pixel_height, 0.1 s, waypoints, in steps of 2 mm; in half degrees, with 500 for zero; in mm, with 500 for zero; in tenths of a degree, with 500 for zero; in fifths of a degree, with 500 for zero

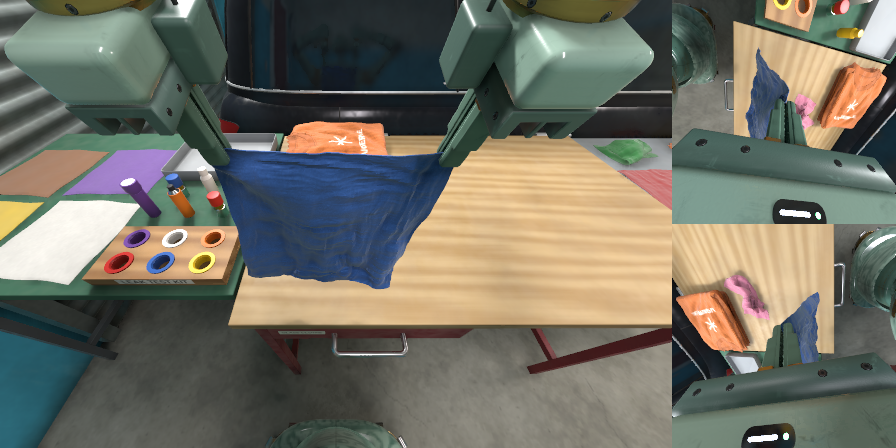R 119 123 207, 0 95 30, 0 30 -95, 2. L -122 120 207, 0 95 31, 0 -31 95, 3. Base. Head 0 49. Camera 1251, 0 75 66, 100 0 0

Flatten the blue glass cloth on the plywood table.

R453148565500500500503 L215146566499500500503 B500500499 E500499
